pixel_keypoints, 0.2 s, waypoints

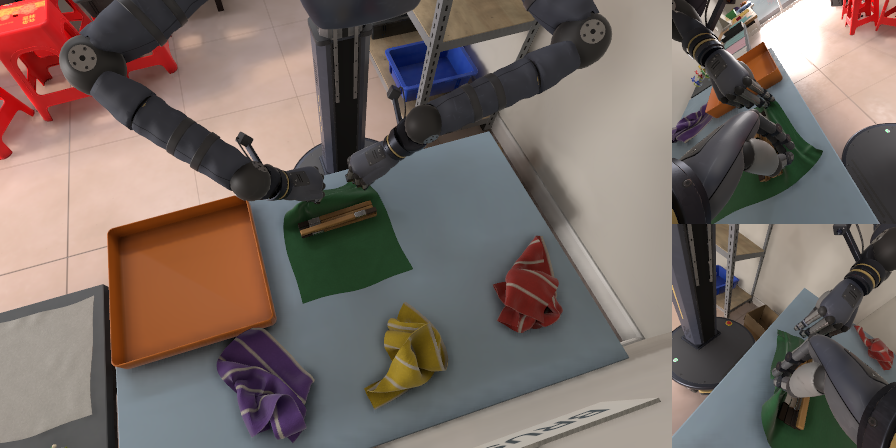R -69 -74 911, -1 30 96, 91 -39 13, 0, tips 15 39 125, 24 49 125, 7 50 127, -10 43 56, -22 42 51. L 62 -117 929, -2 30 95, 95 -30 11, 0, tips 15 -40 124, 24 -55 126, 6 -54 125, -10 -41 62, -21 -39 57. Base. Camera 847, -3 -45 -89

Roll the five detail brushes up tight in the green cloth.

R466419500t501515495i498494498m499492496r500500500l501499500 L530386505535418507515430500t500518501i500484500m500482500r500500501l500500502 B500500500
